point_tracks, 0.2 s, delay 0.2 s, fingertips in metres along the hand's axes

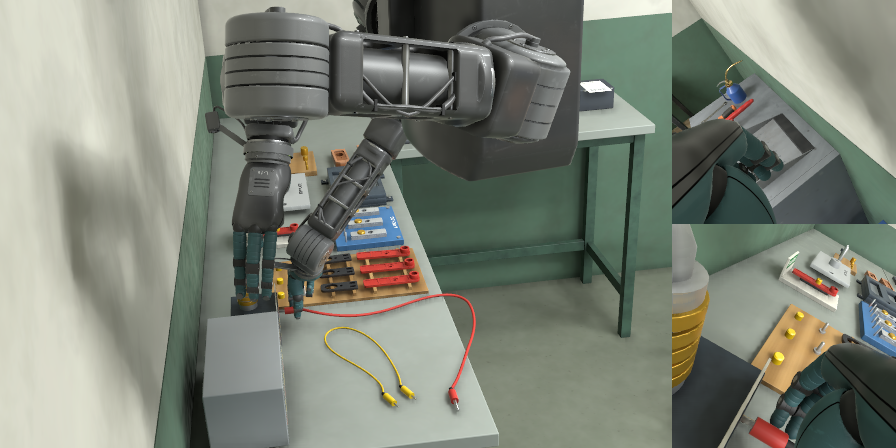R -85 181 1997, -5 91 41, -9 -41 91, 23, tips 14 27 124, 23 66 125, 6 65 125, -10 38 65. L -113 55 1243, -3 85 53, 7 -52 85, 96, tips 15 12 123, 21 -106 124, 4 -106 125, -13 -107 122. Base. Camera 1050, -7 -90 -42
0: (297.4, 257.2, 1.948)
1: (296.2, 312.1, 1.977)
2: (295.2, 302.2, 2.016)
3 thumb: (0.014, 0.027, 0.124)
4 index: (0.023, 0.066, 0.125)
5 middle: (0.006, 0.065, 0.125)
6 ring: (-0.010, 0.038, 0.065)
10: (249.5, 185.8, 1.180)
11: (257.0, 240.6, 1.293)
12: (244.4, 289.2, 1.194)
13 thumb: (0.015, 0.012, 0.123)
14 index: (0.021, -0.106, 0.124)
15 middle: (0.004, -0.106, 0.125)
16 ring: (-0.013, -0.107, 0.122)
base: (0.000, 0.000, 0.000)

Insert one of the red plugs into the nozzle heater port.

0: (297.3, 257.0, 1.948)
1: (296.1, 311.1, 1.981)
2: (295.1, 302.7, 2.014)
3 thumb: (0.015, 0.033, 0.124)
4 index: (0.024, 0.061, 0.125)
5 middle: (0.006, 0.061, 0.125)
6 ring: (-0.010, 0.040, 0.066)
10: (249.3, 185.7, 1.180)
11: (256.9, 240.5, 1.293)
12: (244.2, 289.1, 1.194)
